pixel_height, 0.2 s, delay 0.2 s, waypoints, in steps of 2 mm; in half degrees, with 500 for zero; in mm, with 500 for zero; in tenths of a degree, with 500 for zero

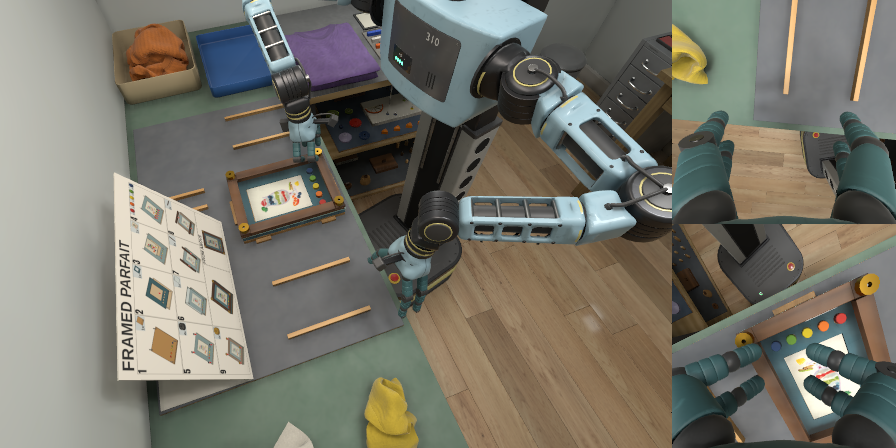R -70 743 701, 15 99 -2, -8 0 -100, 38, tips 19 -27 112, 19 27 112, -19 27 112, -19 -27 112. L 119 731 324, -22 97 -10, -42 0 91, 112, tips 19 66 131, 19 -66 131, -19 -66 131, -19 66 131. Base. Camera 1636, 0 84 54, 100 1 0

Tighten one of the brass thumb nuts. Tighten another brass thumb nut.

R310154447501501499501t500500500i500500500m500500500r500500500 L393282452500500500500t500500501i500500500m500500500r500500500 B510510440
